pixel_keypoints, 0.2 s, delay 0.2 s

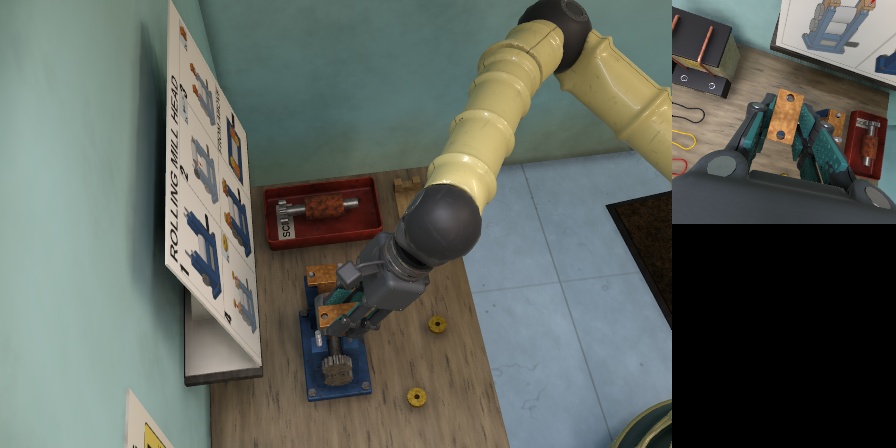R 15 122 999, -46 53 71, -12 -83 55, 30. Camera 1143, -4 -55 -84

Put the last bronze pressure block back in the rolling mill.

R546586522503667523500629517
